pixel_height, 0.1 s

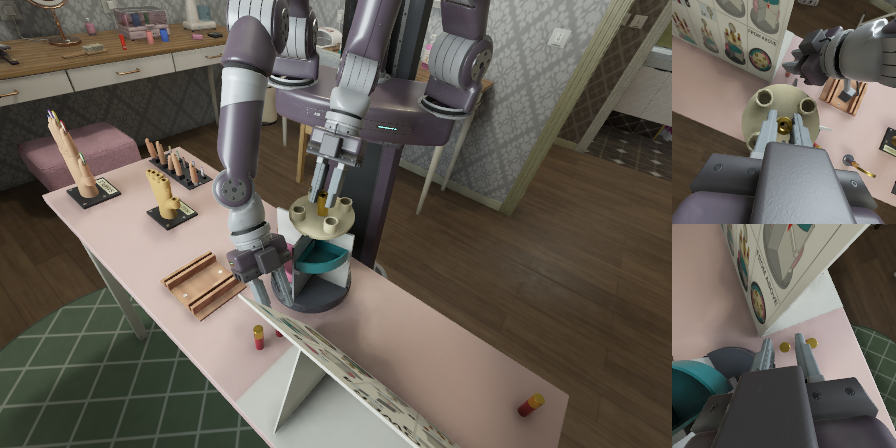R -62 516 356, 35 84 -41, -76 0 -64, 31. L 10 371 494, -20 87 -45, -92 0 40, 21. Base. Camera 618, 6 66 75, 100 -9 0

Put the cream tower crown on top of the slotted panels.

R276303102 L316196244500500501479 B500500500
